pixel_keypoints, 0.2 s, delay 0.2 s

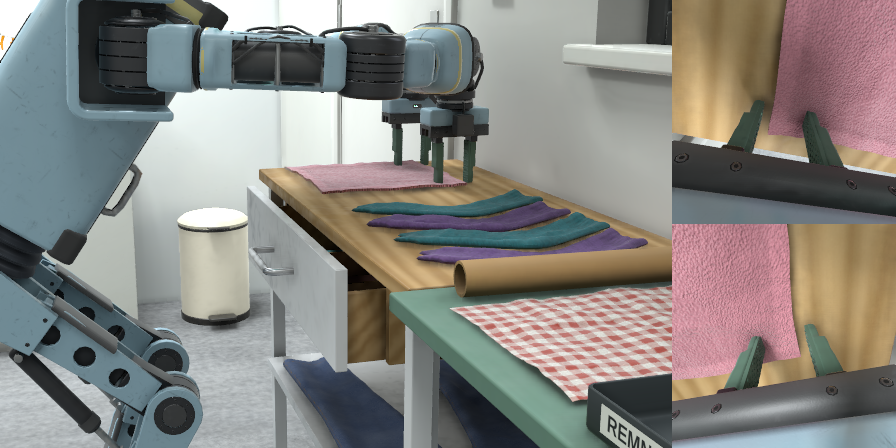R 207 -84 1660, 1 97 23, 95 -8 31, 46. L 148 -128 1852, 0 98 22, -95 6 -29, 45. Base. Camera 1085, 0 -97 -22

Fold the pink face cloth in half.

R617329500604431502626429498 L575313501570405504579404497 B500500500
